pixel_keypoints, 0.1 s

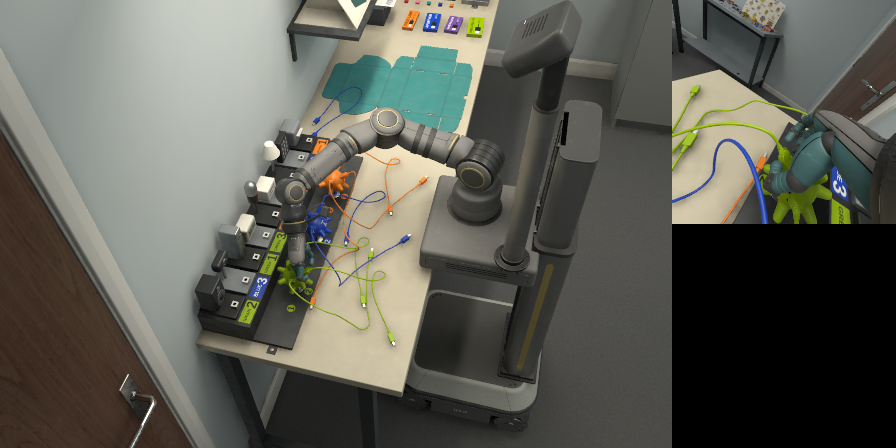R -67 124 1711, 34 66 67, -28 75 -60, 19, tips 14 17 91, 14 61 92, 6 37 59. Base. Camera 1491, -7 -64 -77

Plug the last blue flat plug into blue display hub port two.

R450510490470549489467564492t500501500i500500500m500500502 B500500500
